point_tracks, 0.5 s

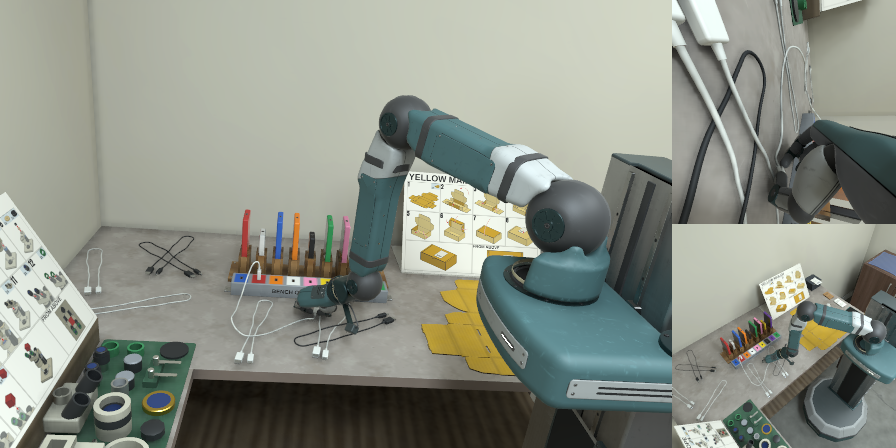R -52 216 1373, 1 48 88, -97 -19 12, 2, tips 17 33 107, 19 57 109, 6 44 64. Base. Camera 707, 10 -93 -37
0: (311.6, 292.8, 1.268)
1: (318.2, 312.1, 1.372)
2: (309.4, 310.2, 1.374)
3: (0.017, 0.033, 0.107)
4: (0.019, 0.057, 0.109)
5: (0.006, 0.044, 0.064)
base: (0.000, 0.000, 0.000)

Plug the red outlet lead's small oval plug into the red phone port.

0: (310.0, 304.3, 1.256)
1: (313.7, 311.0, 1.372)
2: (305.6, 309.9, 1.372)
3: (0.020, 0.051, 0.097)
4: (0.022, 0.039, 0.097)
5: (0.006, 0.045, 0.063)
